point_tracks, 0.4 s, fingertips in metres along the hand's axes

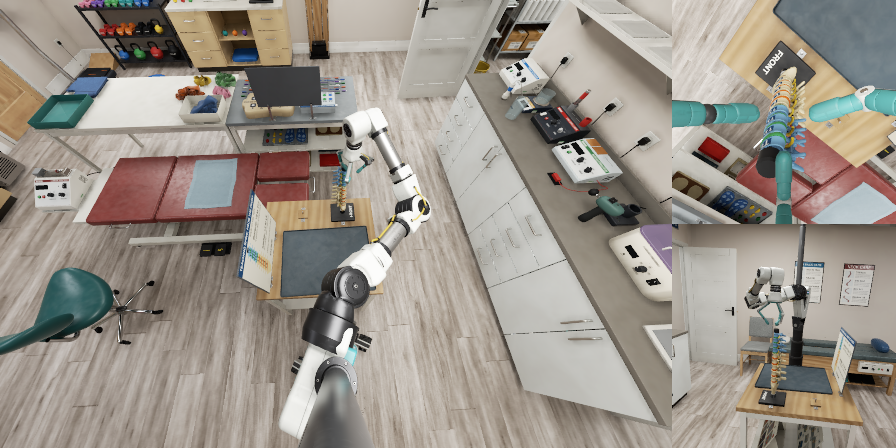R 69 -220 1040, 0 41 91, -97 21 -9, 47, tips 0 -30 167, 26 15 167, -26 15 167. Base. Head -69 61. Camera 2030, 0 -47 -88
0: (351.6, 158.3, 0.930)
1: (356.8, 174.3, 1.043)
2: (342.9, 177.0, 1.037)
3 thumb: (0.000, -0.030, 0.167)
4 index: (0.026, 0.015, 0.167)
5 middle: (-0.026, 0.015, 0.167)
base: (0.000, 0.000, 0.000)
head: (-1.208, 1.072)

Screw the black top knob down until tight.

0: (370.9, 177.4, 0.901)
1: (374.1, 190.0, 1.017)
2: (359.8, 193.0, 1.012)
3 thumb: (0.000, -0.030, 0.168)
4 index: (0.025, 0.016, 0.167)
